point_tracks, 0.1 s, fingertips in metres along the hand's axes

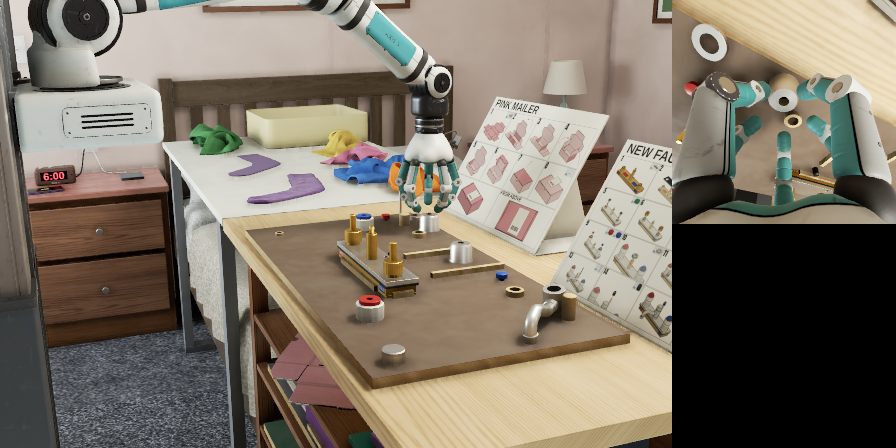R 194 -45 1619, 1 97 25, -13 25 -96, 56, tips 0 -36 146, 34 -11 147, 21 29 147, -21 29 147, -34 -11 147. Base. Camera 457, -2 -97 -26
0: (427.9, 145.0, 1.589)
1: (427.3, 197.6, 1.655)
2: (426.6, 205.7, 1.583)
3 thumb: (0.000, -0.036, 0.146)
4 index: (0.034, -0.011, 0.147)
5 middle: (0.021, 0.029, 0.147)
6 ring: (-0.021, 0.029, 0.147)
7 little: (-0.034, -0.011, 0.147)
base: (0.000, 0.000, 0.000)

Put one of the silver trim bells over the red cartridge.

0: (428.8, 146.2, 1.592)
1: (428.2, 198.4, 1.659)
2: (428.0, 206.7, 1.587)
4 index: (0.034, -0.012, 0.147)
5 middle: (0.021, 0.028, 0.147)
7 little: (-0.034, -0.010, 0.147)
